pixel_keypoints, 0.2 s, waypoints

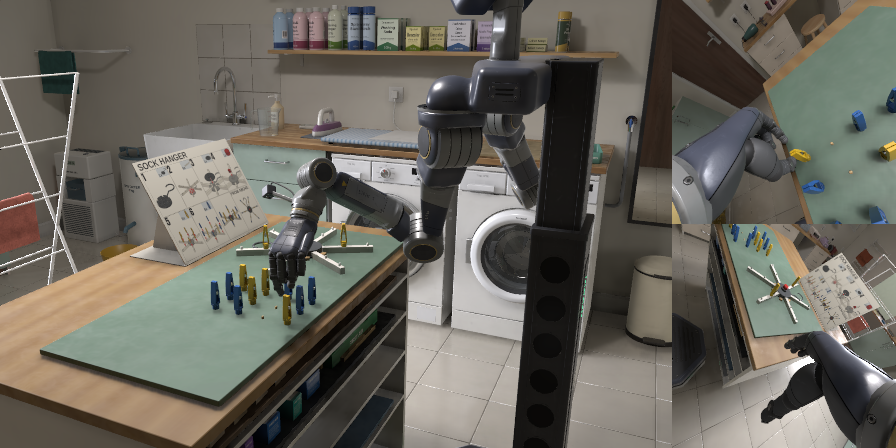R 315 -137 1884, 0 96 30, -94 10 -32, 96, tips 15 -12 123, 21 106 124, 4 106 125, -13 107 122, -28 104 102. L -102 126 1290, 1 96 29, 43 -27 86, 13, tips 15 -27 124, 15 -67 126, 6 -43 74, -10 -40 66, -22 -39 60. Base. Camera 603, -1 -95 -30

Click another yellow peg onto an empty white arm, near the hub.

R606370500 L448510501t500500500i500500500m500500500r500500500l500500499 B500500500
